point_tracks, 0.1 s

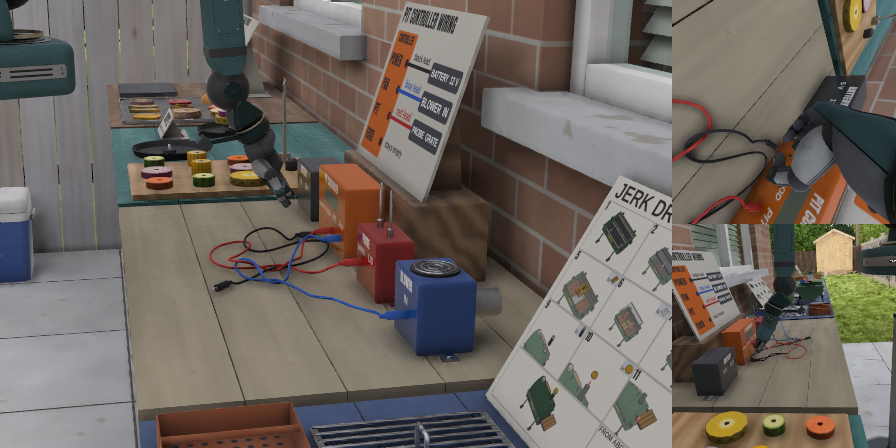R -87 -33 1821, 49 84 -23, 11 19 97, 12, tips 17 28 106, 17 66 108, 7 43 74. Base. Camera 514, 1 -96 -26
0: (255.4, 149.8, 1.848)
1: (285.4, 202.8, 1.806)
2: (288.2, 206.5, 1.837)
3: (0.017, 0.028, 0.106)
4: (0.017, 0.066, 0.108)
5: (0.007, 0.043, 0.074)
base: (0.000, 0.000, 0.000)

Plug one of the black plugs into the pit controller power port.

0: (254.0, 153.0, 1.845)
1: (286.4, 205.3, 1.805)
2: (291.1, 207.3, 1.836)
3: (0.018, 0.028, 0.107)
4: (0.017, 0.067, 0.108)
